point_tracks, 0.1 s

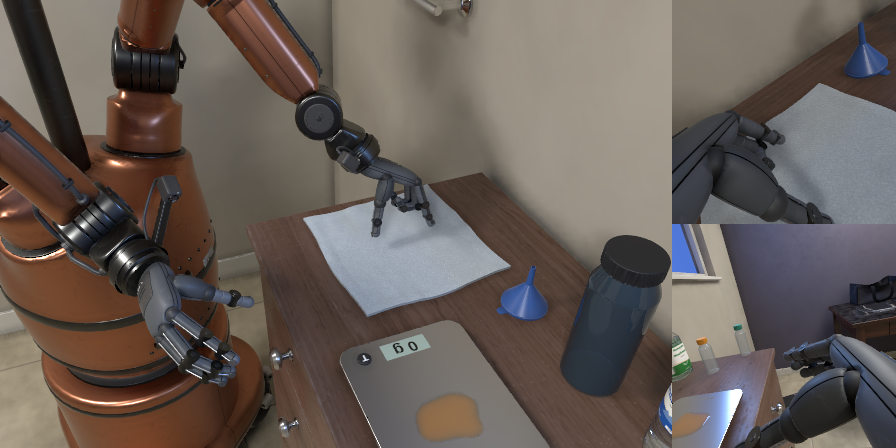R -102 108 596, 91 39 17, -3 47 -88, 81, tips 13 -10 103, 18 89 104, 3 90 105, -11 90 102. L 106 1 894, 13 96 25, -96 19 -21, 55, tips 13 8 104, 13 -82 106, 5 -37 62, -9 -33 55. Camera 1442, -1 -79 -61
0: (123.0, 285.4, 0.576)
1: (244.5, 299.8, 0.641)
2: (226.5, 361.4, 0.552)
3: (0.013, -0.010, 0.103)
4: (0.018, 0.089, 0.104)
5: (0.003, 0.090, 0.105)
6: (-0.011, 0.090, 0.102)
10: (395.2, 146.3, 0.864)
11: (380.8, 228.2, 0.886)
12: (426.1, 219.0, 0.902)
13: (0.013, 0.008, 0.104)
14: (0.013, -0.082, 0.106)
15: (0.005, -0.037, 0.062)
16: (-0.009, -0.033, 0.055)

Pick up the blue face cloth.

0: (122.5, 285.5, 0.576)
1: (244.1, 299.8, 0.641)
2: (226.0, 361.5, 0.552)
10: (393.5, 155.9, 0.874)
11: (379.3, 236.7, 0.896)
12: (424.1, 227.4, 0.912)
14: (0.013, -0.086, 0.104)
